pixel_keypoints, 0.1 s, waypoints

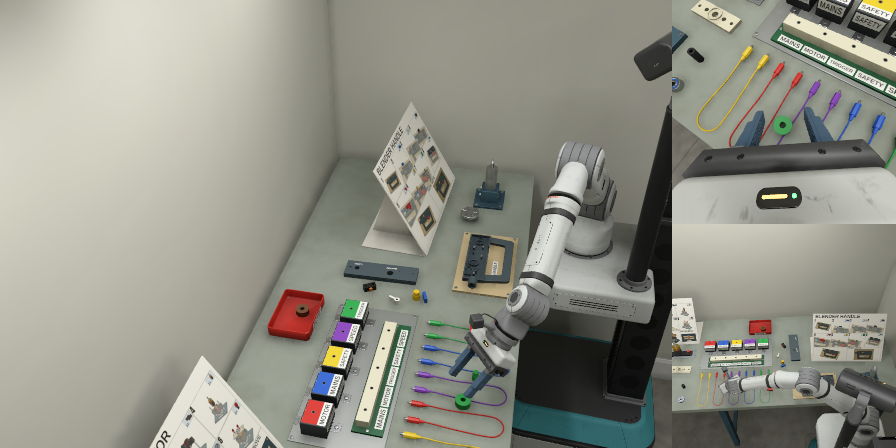R 276 344 1535, -56 78 29, -36 -54 76, 56. Base. Camera 1269, -5 -80 -59

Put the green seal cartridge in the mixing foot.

R659681506634760505617723505 B500500500
